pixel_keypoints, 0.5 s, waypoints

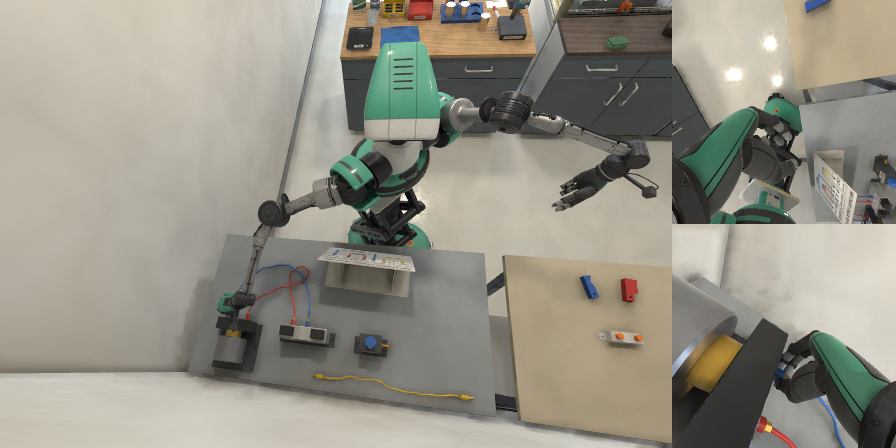R -436 372 1323, 3 49 87, -99 -10 9, 8, tips 15 36 124, 22 59 126, 5 57 125, -10 40 60, -21 40 55. L 704 -61 992, -77 50 40, -53 -13 -84, 29, tips 15 -25 125, 24 -69 126, 7 -69 126, -10 -40 66, -21 -39 59. Base. Camera 1355, -11 -42 -90

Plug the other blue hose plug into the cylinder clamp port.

R387619500399630500394629500t506538481i498477491m499481490r500501496l500502496 L762439500721468504720472496t500500500i500500500r500500500l500500500 B500500500
